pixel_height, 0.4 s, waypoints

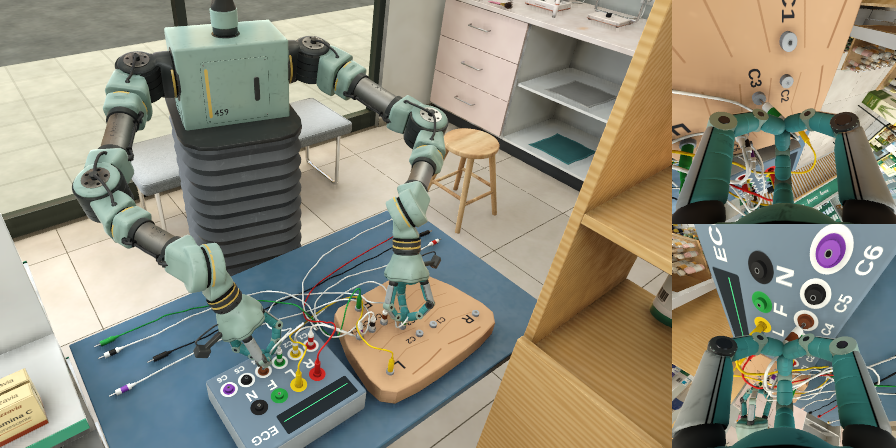R -101 822 636, 46 88 -12, -23 24 94, 1, tips 0 -9 132, 6 4 129, -8 6 132. L 184 838 758, 5 88 -47, 91 -24 -34, 1, tips 0 9 132, 7 -4 129, -7 -6 133. Base. Camera 929, 2 61 79, 100 -4 0

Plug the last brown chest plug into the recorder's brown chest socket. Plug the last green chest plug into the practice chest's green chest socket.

R262356105500500500499t500508495i495496496m510494492 L404313090500500500499t500491494i494503496m511508491 B500500500
